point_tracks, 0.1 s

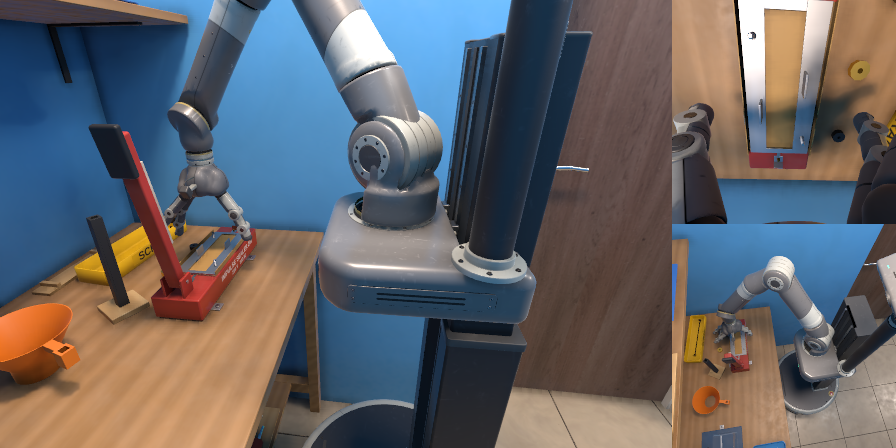R -316 17 887, -1 90 43, -99 -6 11, 152, tips 0 -90 176, 30 120 161, 0 90 178, -30 123 158. Base. Camera 511, -1 -90 -43
0: (203.6, 184.7, 0.835)
1: (243.4, 231.7, 0.877)
2: (179.1, 227.3, 0.897)
3: (0.000, -0.090, 0.176)
4: (0.030, 0.120, 0.161)
5: (0.000, 0.090, 0.178)
6: (-0.030, 0.123, 0.158)
base: (0.000, 0.000, 0.000)

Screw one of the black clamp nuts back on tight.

3: (0.000, -0.093, 0.176)
4: (0.030, 0.124, 0.157)
5: (0.000, 0.089, 0.178)
6: (-0.030, 0.125, 0.157)
